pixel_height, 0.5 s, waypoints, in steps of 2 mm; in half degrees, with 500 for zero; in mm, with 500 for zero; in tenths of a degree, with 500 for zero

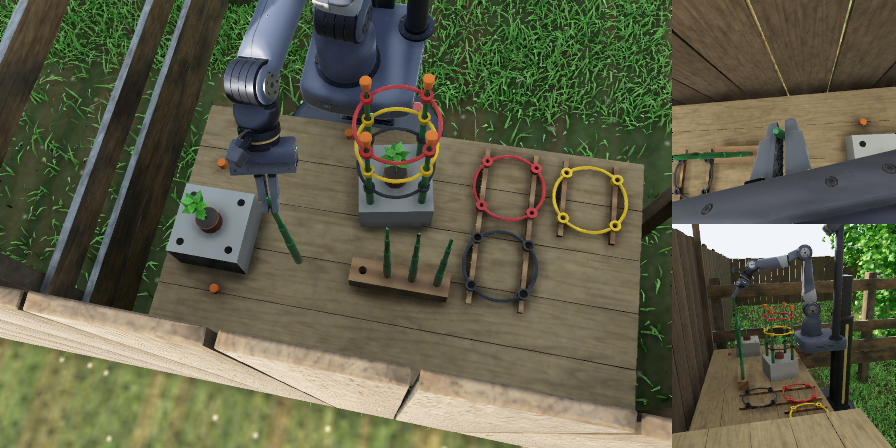R -193 951 376, 1 80 -61, -100 0 -1, 6. Base. Camera 2087, -8 94 33, 100 8 0

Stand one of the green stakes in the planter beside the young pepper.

R162191576500534501495 B500500500
